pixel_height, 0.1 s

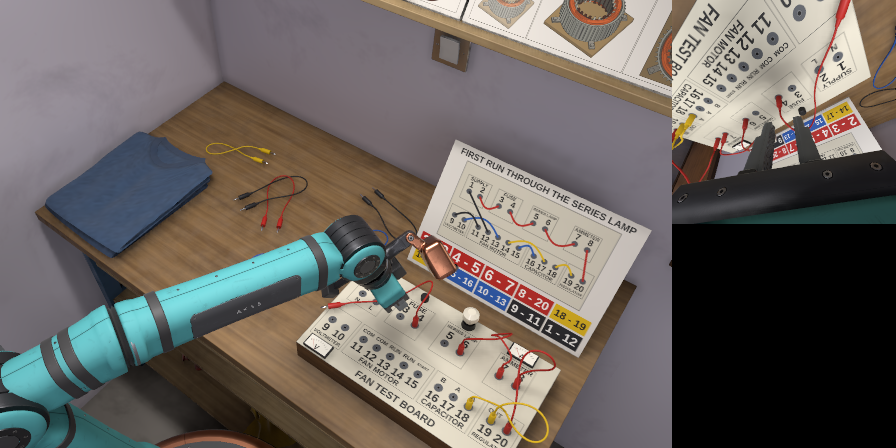R 107 981 677, 38 90 19, -45 0 89, 25. Camera 1153, 0 75 66, 100 1 0

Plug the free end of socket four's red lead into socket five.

R379291173493518515502
